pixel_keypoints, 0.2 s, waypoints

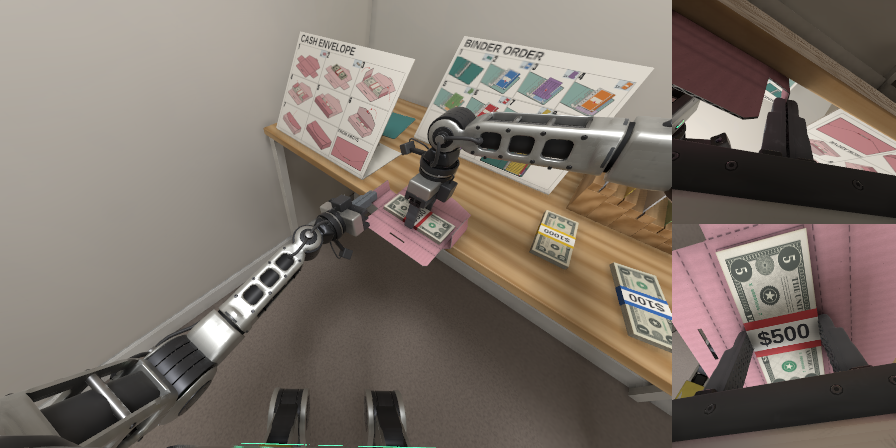R 196 -23 556, 0 66 76, 72 -53 46, 65. L 88 -69 588, 71 -52 47, -67 -31 68, 0. Base. Camera 1200, 0 -66 -75

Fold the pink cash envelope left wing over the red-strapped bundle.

R597425505572499508590474501 L504497489535455483541463494 B500500500
